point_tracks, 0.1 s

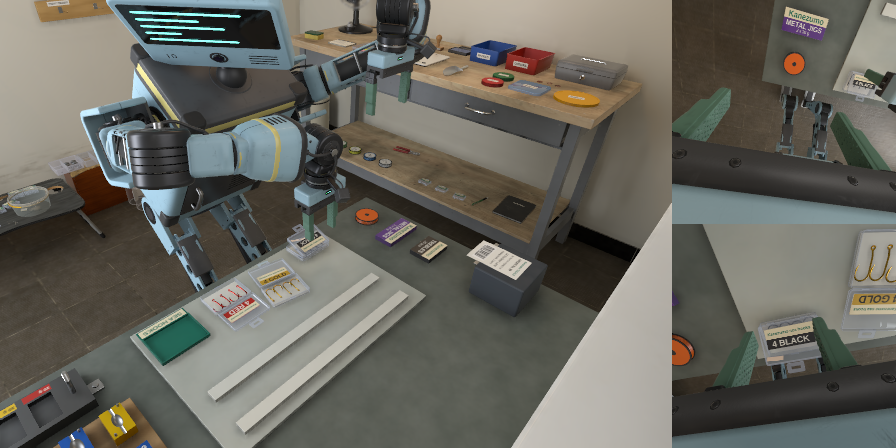R -35 9 1024, -2 81 59, -69 42 -59, 60. L 120 -283 1054, -2 82 57, -69 40 -60, 110. Base. Camera 687, 2 -82 -57
0: (319.5, 181.4, 0.954)
1: (331.9, 219.7, 1.048)
2: (306.9, 234.6, 1.000)
10: (391.0, 48.8, 0.985)
11: (368.3, 109.1, 1.015)
12: (402.9, 95.7, 1.093)
base: (0.000, 0.000, 0.000)

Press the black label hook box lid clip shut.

0: (319.5, 181.3, 0.954)
1: (331.9, 219.7, 1.048)
2: (306.9, 234.5, 1.000)
10: (391.0, 48.8, 0.985)
11: (368.3, 109.0, 1.015)
12: (402.8, 95.6, 1.093)
